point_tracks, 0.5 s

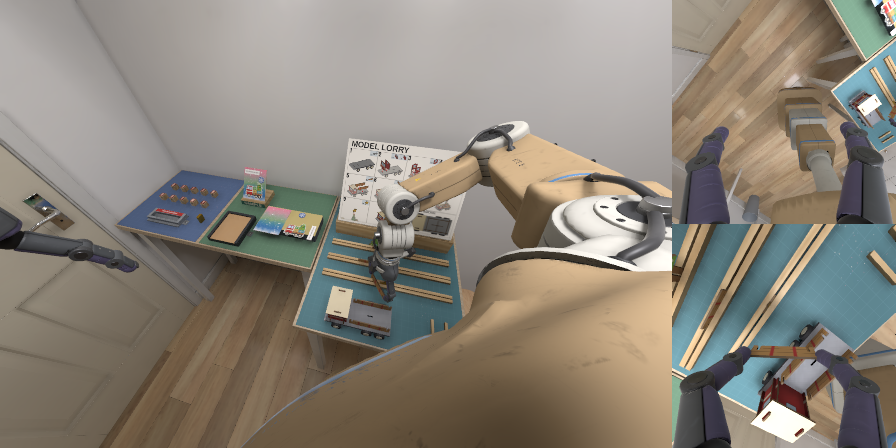R 128 178 668, 0 66 75, 35 70 -62, 75, tips 0 -47 146, 0 45 147. L -344 87 273, 0 67 74, 81 -44 39, 126, tips 0 75 146, 0 -74 147. Base. Head -36 48. Camera 1568, 0 -67 -75
0: (384.7, 261.3, 0.577)
1: (370.7, 269.6, 0.697)
2: (385.8, 297.1, 0.638)
3: (0.000, -0.047, 0.146)
4: (0.000, 0.045, 0.147)
10: (-83.5, 230.8, 0.184)
11: (123.7, 263.6, 0.302)
12: (-34.2, 331.4, 0.245)
13: (0.000, 0.075, 0.146)
14: (0.000, -0.074, 0.147)
base: (0.000, 0.000, 0.000)
head: (-0.627, 0.838)

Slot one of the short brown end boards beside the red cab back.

0: (360.2, 279.9, 0.539)
1: (358.5, 287.2, 0.655)
2: (354.9, 314.4, 0.603)
3: (0.000, -0.034, 0.145)
4: (0.000, 0.027, 0.145)
10: (-85.1, 231.4, 0.184)
11: (123.0, 263.8, 0.302)
12: (-34.9, 331.8, 0.245)
head: (-0.626, 0.838)
